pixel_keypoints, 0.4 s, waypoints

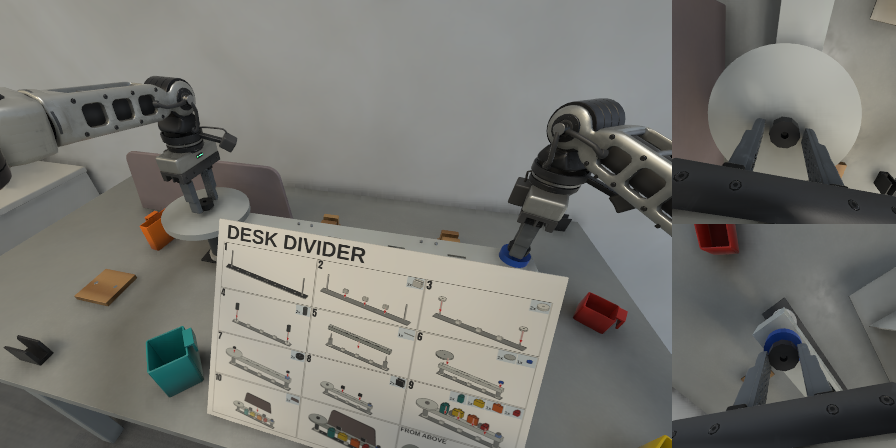R 323 35 503, 0 79 62, -58 50 -64, 33. L -281 -50 613, -1 79 62, -29 59 -76, 44. Base. Head 14 38. Camera 1250, 0 -79 -62

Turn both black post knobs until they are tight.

R713438499684518493680538505 L351384500360476499376452501 E499500
